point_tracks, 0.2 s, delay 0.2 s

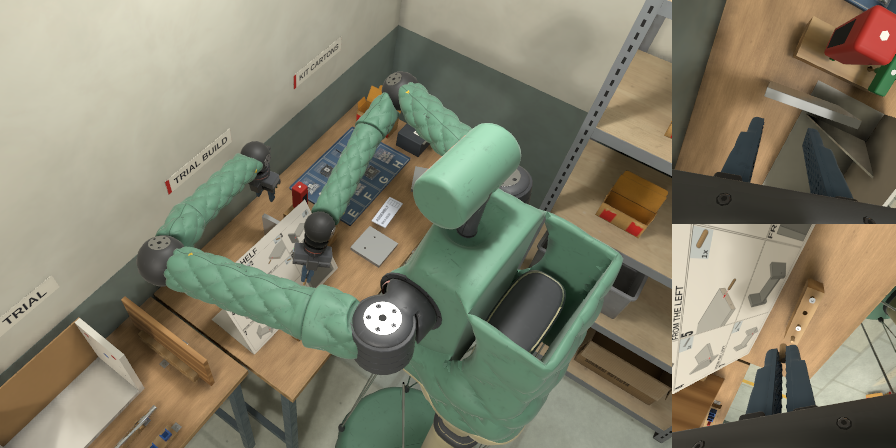R -91 163 1817, -21 74 64, 97 12 18, 6. L -230 -94 1940, 4 51 86, 90 35 -25, 38. Base. Camera 2596, 4 -59 -81
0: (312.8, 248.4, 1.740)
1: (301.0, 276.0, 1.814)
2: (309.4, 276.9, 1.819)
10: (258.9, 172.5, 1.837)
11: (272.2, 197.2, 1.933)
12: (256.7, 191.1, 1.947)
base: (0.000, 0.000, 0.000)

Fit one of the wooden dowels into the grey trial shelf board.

0: (312.8, 248.4, 1.740)
1: (302.0, 276.1, 1.815)
2: (308.5, 276.8, 1.819)
10: (262.4, 175.9, 1.849)
11: (276.4, 198.8, 1.948)
12: (257.7, 196.8, 1.954)
